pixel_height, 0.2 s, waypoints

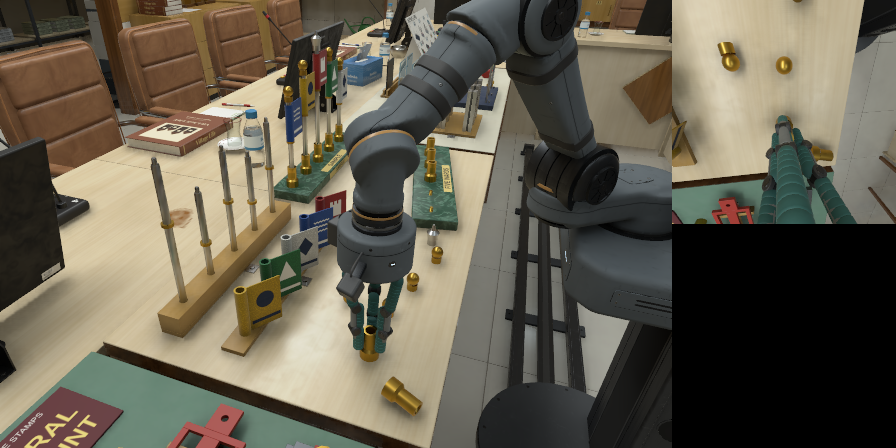R 53 500 505, 0 100 0, 94 0 33, 21. Base. Camera 535, 0 52 86, 100 0 0

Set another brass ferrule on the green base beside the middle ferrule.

R370326054500500500490 B500499500
